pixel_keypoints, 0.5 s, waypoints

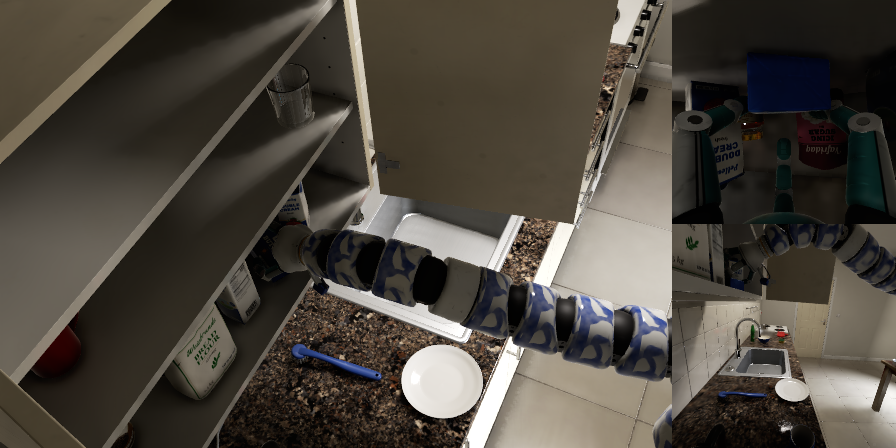R -133 38 1371, -57 -6 82, -82 10 -56, 62, tips 0 -47 147, 32 21 146, -27 16 144. Camera 1643, -13 -63 -77

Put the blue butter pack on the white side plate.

R465545496458530501410542493t500497499i513505501m485509502
